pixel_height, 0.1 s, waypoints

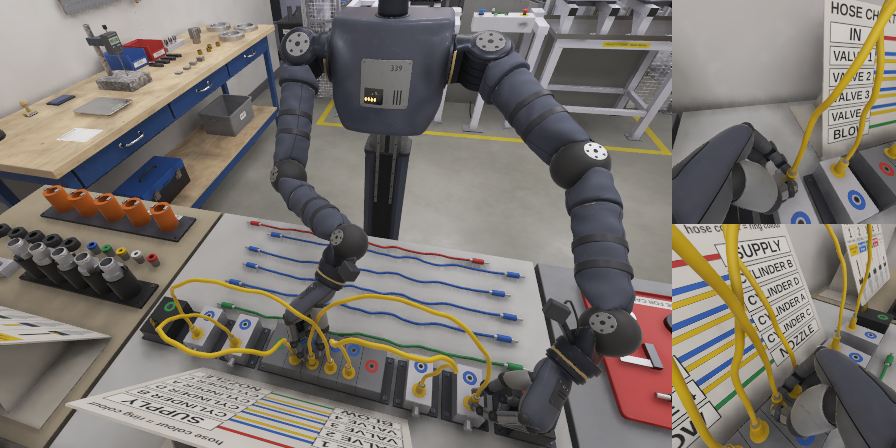R -73 595 264, 12 79 -60, -98 1 -18, 0, tips 14 37 124, 17 58 125, 7 45 63, -10 43 56, -22 42 51. L 214 595 180, -65 72 24, 30 -5 95, 0, tips 15 -36 124, 17 -57 125, 7 -45 62, -10 -43 55, -22 -42 50. Base. Camera 674, -3 70 72, 100 4 0

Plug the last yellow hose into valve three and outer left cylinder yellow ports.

R309356069501500502500t504528488i504473487m500500501r500500500l500500500 L477401071498500500499t505472488i504527487m500500501r500500500l501501501 B500500500
